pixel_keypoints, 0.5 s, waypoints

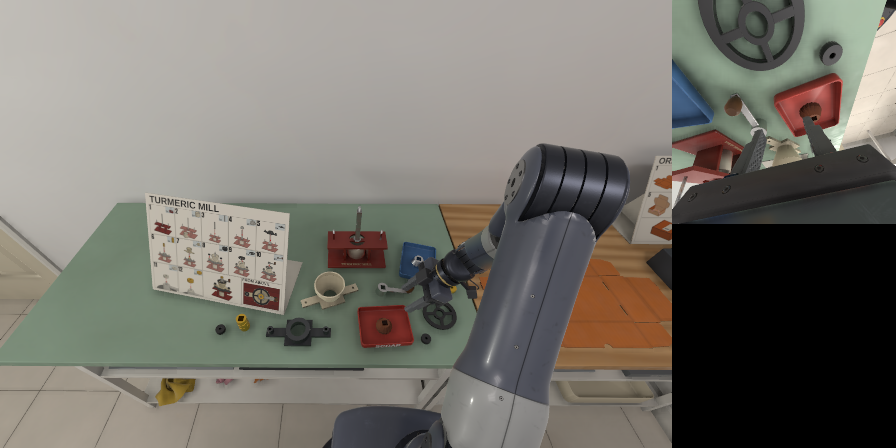R 197 200 790, -53 58 62, -3 71 -70, 55. Base. Camera 781, 0 -70 -71

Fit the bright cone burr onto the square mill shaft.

R621525621590537616590566626 B500500500
